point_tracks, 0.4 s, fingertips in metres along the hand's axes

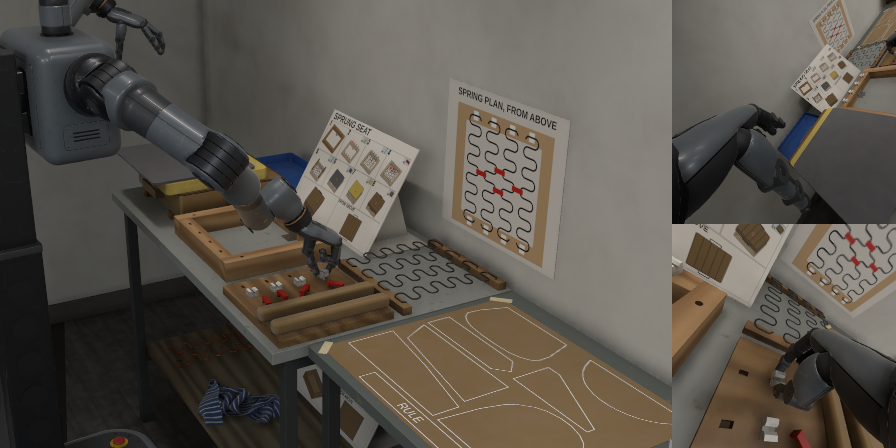R -30 104 2212, -1 93 38, 97 -8 22, 6, tips 14 30 123, 25 61 124, 6 44 69, -13 40 61. L -544 -473 2647, 16 90 40, -98 18 0, 96, tips 17 13 122, 29 -106 123, 6 -107 125, -18 -107 121. Base. Camera 960, 1 -93 -38
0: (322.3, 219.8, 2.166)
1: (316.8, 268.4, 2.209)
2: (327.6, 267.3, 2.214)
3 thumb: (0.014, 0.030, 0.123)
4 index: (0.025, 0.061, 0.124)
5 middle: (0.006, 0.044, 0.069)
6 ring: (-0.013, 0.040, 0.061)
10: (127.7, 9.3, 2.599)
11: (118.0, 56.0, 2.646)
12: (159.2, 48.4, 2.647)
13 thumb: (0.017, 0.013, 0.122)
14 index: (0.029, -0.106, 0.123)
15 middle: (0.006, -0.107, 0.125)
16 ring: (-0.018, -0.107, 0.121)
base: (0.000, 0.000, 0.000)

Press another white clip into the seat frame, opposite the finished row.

0: (304.5, 193.8, 2.176)
1: (300.6, 242.6, 2.219)
2: (309.1, 241.8, 2.223)
3 thumb: (0.021, 0.054, 0.114)
4 index: (0.023, 0.036, 0.113)
5 middle: (0.006, 0.044, 0.065)
6 ring: (-0.013, 0.041, 0.057)
10: (127.4, 9.3, 2.598)
11: (117.7, 56.0, 2.646)
12: (158.9, 48.4, 2.646)
